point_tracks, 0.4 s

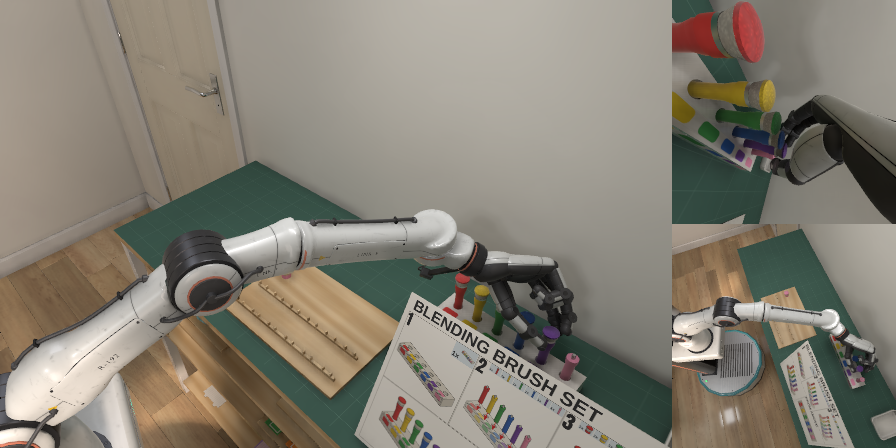R 402 204 901, 46 87 -16, 85 -38 37, 34, tips 21 39 177, 34 94 178, 9 94 178, -14 58 91, -30 55 83. Camera 856, -4 -79 -62
0: (514.9, 274.7, 0.920)
1: (538.3, 338.1, 0.891)
2: (557.8, 324.8, 0.911)
3: (0.021, 0.039, 0.177)
4: (0.034, 0.094, 0.178)
5: (0.009, 0.094, 0.178)
6: (-0.014, 0.058, 0.091)
7: (-0.030, 0.055, 0.083)

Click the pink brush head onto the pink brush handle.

0: (512.9, 269.4, 0.919)
1: (534.2, 333.9, 0.889)
2: (557.7, 318.1, 0.912)
3: (0.021, 0.033, 0.177)
4: (0.034, 0.100, 0.178)
5: (0.009, 0.100, 0.178)
6: (-0.014, 0.057, 0.093)
7: (-0.030, 0.056, 0.085)
